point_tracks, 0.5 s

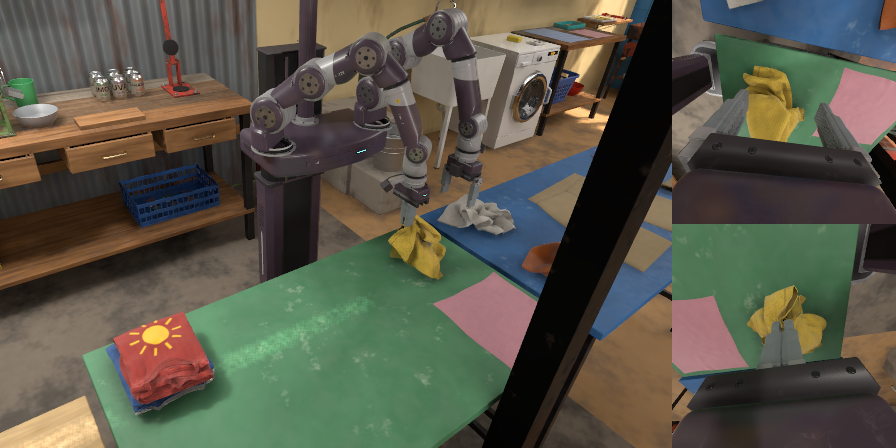R 205 -10 1390, -5 84 55, -61 -46 65, 5. L 371 -88 1468, -5 84 54, 60 46 -66, 94. Base. Camera 1709, 6 -84 -55
0: (411.9, 182.9, 1.325)
1: (409.0, 221.5, 1.382)
2: (403.1, 217.6, 1.398)
10: (464.4, 158.4, 1.403)
11: (471.3, 202.3, 1.430)
12: (442.8, 186.7, 1.505)
base: (0.000, 0.000, 0.000)

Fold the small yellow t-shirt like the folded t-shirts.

0: (404.4, 169.1, 1.268)
1: (401.2, 209.7, 1.326)
2: (395.7, 206.1, 1.340)
10: (464.4, 158.3, 1.403)
11: (471.3, 202.3, 1.430)
12: (442.8, 186.7, 1.505)
